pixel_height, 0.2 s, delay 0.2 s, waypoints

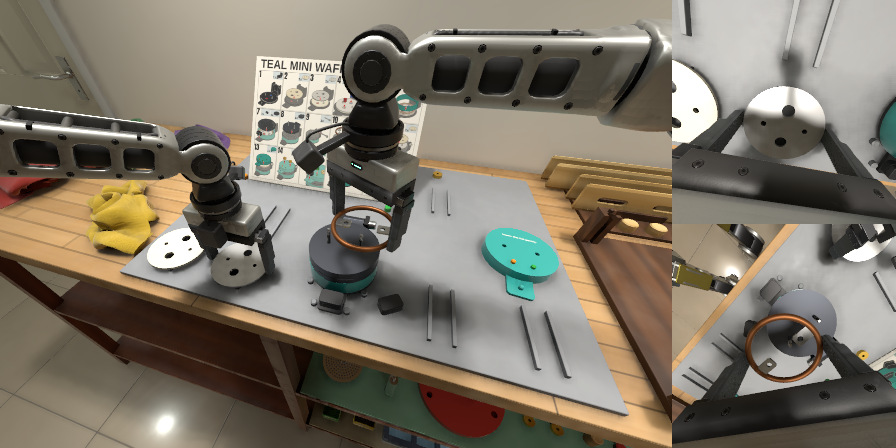R 43 267 298, 1 100 -1, -69 1 72, 100. L -177 376 321, 0 100 0, 96 0 -28, 110. Base. Head 1 42. Camera 405, 0 67 74, 100 0 0

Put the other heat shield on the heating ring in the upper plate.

R345222122501499501496 L239258030500499500500 B500500500
